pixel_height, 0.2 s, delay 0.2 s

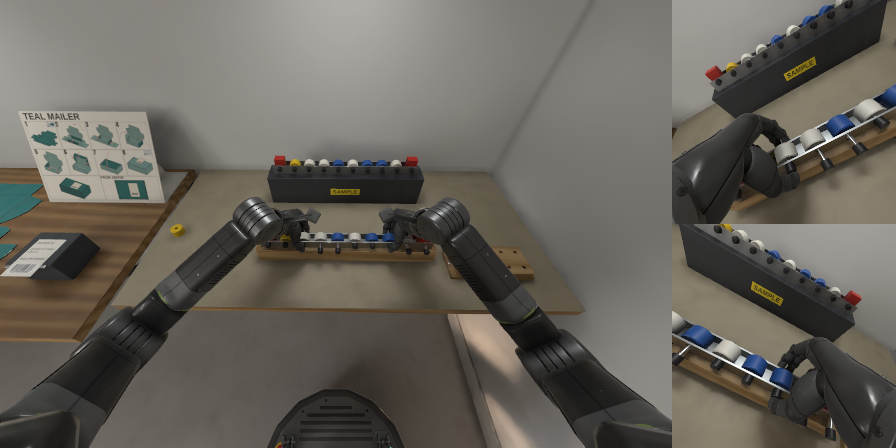R 150 516 419, -21 98 1, 2 -1 100, 42, tips 15 16 125, 24 73 125, 6 73 124, -9 40 59, -21 40 53. L -93 518 420, 21 98 0, -1 0 -100, 42, tips 15 -18 124, 24 -75 125, 7 -75 125, -10 -40 58, -22 -39 52. Base. Head 0 45. Camera 585, 0 73 68, 100 0 0

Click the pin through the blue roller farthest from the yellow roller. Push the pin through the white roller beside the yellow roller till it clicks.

R389240071500500500525t500490500i500518500m500519501r500500502l500500502 L302240068500500500526t500513500i499482500m499483500r500500504l501500502 B500500500
